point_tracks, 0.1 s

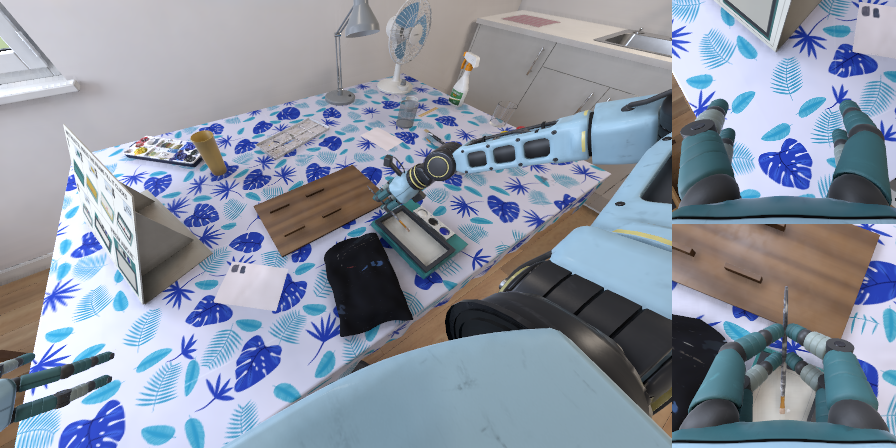R 135 -70 664, -44 28 85, 56 -66 50, 0, tips 19 -7 130, 19 9 130, -19 8 131, -19 -9 131. L -456 244 372, -1 13 99, 100 -1 1, 112, tips 19 66 131, 19 -66 131, -19 -66 131, -19 66 131. Base. Head -26 52. Camera 565, 0 -61 -79
0: (410.0, 181.4, 0.561)
1: (379.1, 201.3, 0.659)
2: (382.2, 197.2, 0.669)
3: (0.019, -0.007, 0.130)
4: (0.019, 0.009, 0.130)
5: (-0.019, 0.008, 0.131)
6: (-0.019, -0.009, 0.131)
10: (-67.3, 424.8, 0.253)
11: (100.7, 369.2, 0.373)
12: (20.3, 370.7, 0.371)
13: (0.019, 0.066, 0.131)
14: (0.019, -0.066, 0.131)
15: (-0.019, -0.066, 0.131)
16: (-0.019, 0.066, 0.131)
base: (0.000, 0.000, 0.000)
head: (-0.454, 0.909)

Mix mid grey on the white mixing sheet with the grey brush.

0: (410.6, 180.0, 0.558)
1: (379.5, 200.2, 0.655)
2: (382.6, 196.1, 0.665)
3: (0.019, 0.004, 0.126)
4: (0.019, -0.008, 0.121)
5: (-0.019, -0.012, 0.120)
6: (-0.019, 0.009, 0.121)
10: (-67.1, 424.6, 0.253)
11: (100.8, 369.1, 0.373)
12: (20.4, 370.6, 0.371)
